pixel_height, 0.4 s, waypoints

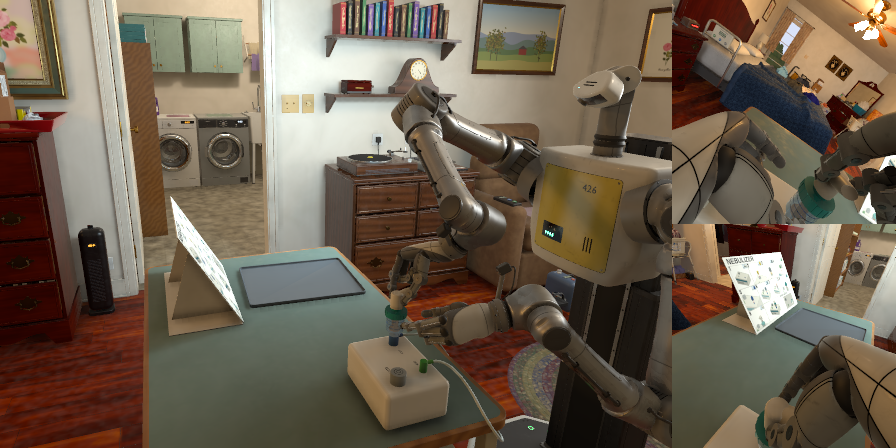R 142 455 923, -39 89 -24, -53 0 85, 12, tips 15 30 134, 16 67 136, 7 49 68, -11 47 60. L 179 489 882, -71 34 62, 66 -1 75, 39, tips 12 -13 134, 16 -89 136, 7 -47 80, -11 -44 71. Base. Camera 658, 1 31 95, 100 -2 0

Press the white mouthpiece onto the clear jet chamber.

R398295202500500500488t506512497i502488497m500500500r500500500 L428312193500500500500t500500500i500500499m500500500r500500499 B500500500
